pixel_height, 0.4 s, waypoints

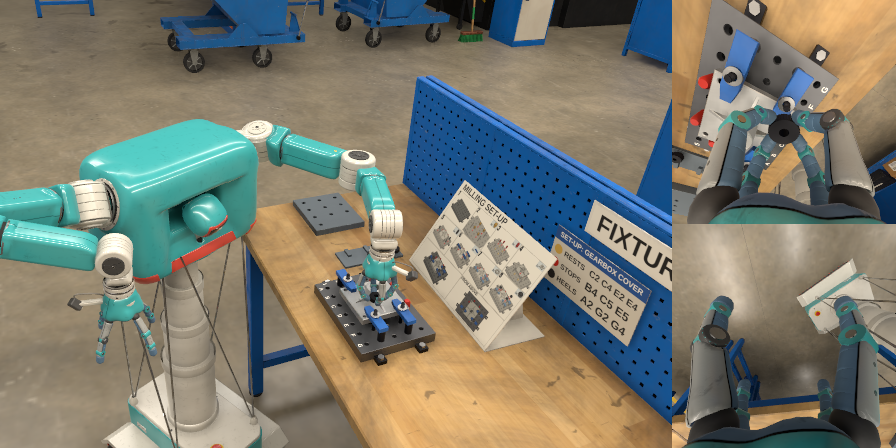R -388 913 967, -1 100 1, 49 0 87, 126, tips 0 -73 123, 72 0 123, 0 72 123, -72 0 123. L 159 944 1188, -1 100 1, 17 1 -99, 27, tips 0 20 122, 20 0 123, 0 -20 123, -20 0 123. Base. Camera 1079, 3 53 85, 100 -6 0

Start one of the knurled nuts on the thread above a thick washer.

R126336166t500500500i500500500m500500500r500500500 L375300124499500499485t500488494i480500490m500520490r520500490 B500500500
